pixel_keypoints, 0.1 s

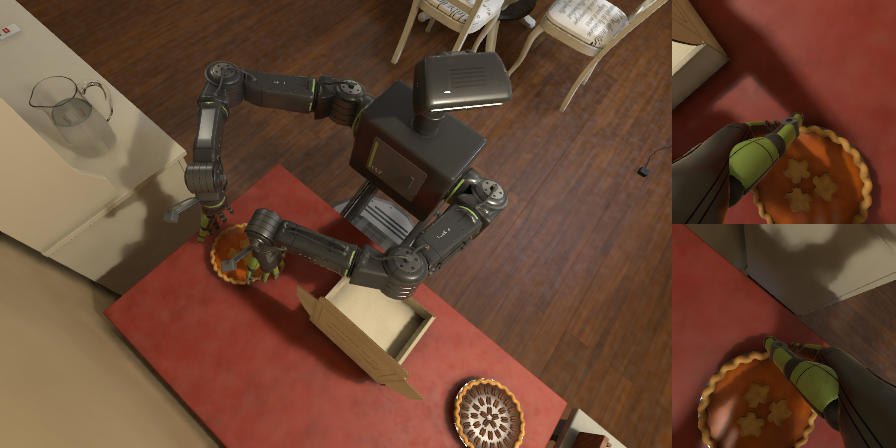R -279 36 963, 42 73 53, -64 -18 75, 33, tips 69 88 87, 32 131 110, 6 141 114, -21 133 109, -46 112 94. L -223 78 953, -60 -9 80, -49 -75 -45, 31, tips 68 -88 86, 31 -126 113, 6 -141 114, -21 -133 109, -45 -108 98. Base. Camera 1005, 10 -41 -91

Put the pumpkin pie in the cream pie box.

R368471513398525516392520509i500503496m500500500r500500500l500500500 L435557514408534511421558514t500500500i500498497m500500500r500500500l500498498 B500500500
